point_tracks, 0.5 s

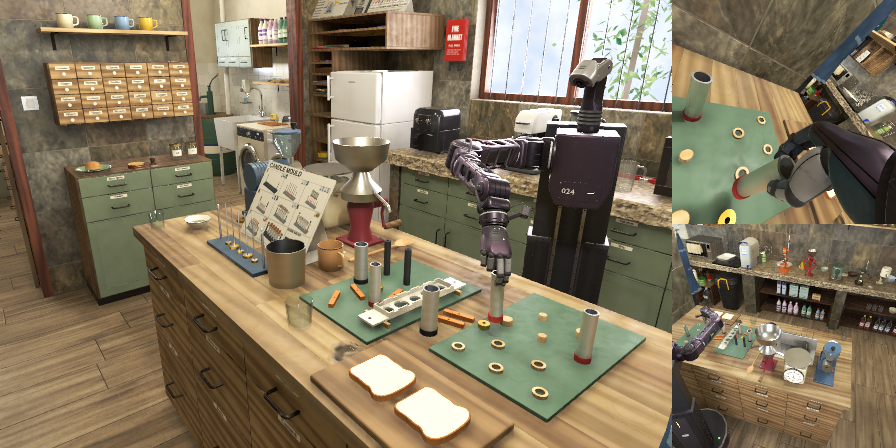R 368 122 1062, 1 94 33, -14 33 -93, 21, tips 12 21 104, 20 55 105, 7 56 106, -8 35 47, -18 35 43. Base. Camera 1537, -1 -94 -33
0: (503.3, 227.3, 1.022)
1: (495.8, 273.1, 1.081)
2: (499.2, 281.2, 1.043)
3: (0.012, 0.021, 0.104)
4: (0.020, 0.055, 0.105)
5: (0.007, 0.056, 0.106)
6: (-0.008, 0.035, 0.047)
7: (-0.018, 0.035, 0.043)
base: (0.000, 0.000, 0.000)

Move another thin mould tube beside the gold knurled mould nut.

0: (473.9, 245.6, 1.043)
1: (468.4, 291.3, 1.095)
2: (469.9, 296.5, 1.071)
3: (0.016, 0.055, 0.089)
4: (0.017, 0.038, 0.099)
5: (0.004, 0.037, 0.097)
6: (-0.009, 0.036, 0.047)
